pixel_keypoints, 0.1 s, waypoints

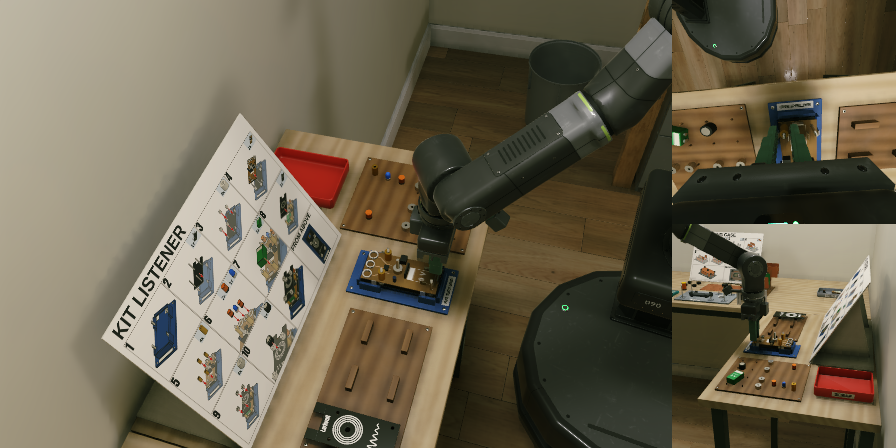R 168 61 1151, 7 63 78, -31 75 -58, 17. Camera 995, -8 -62 -78

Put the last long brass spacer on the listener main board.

R603482497602537497597564497
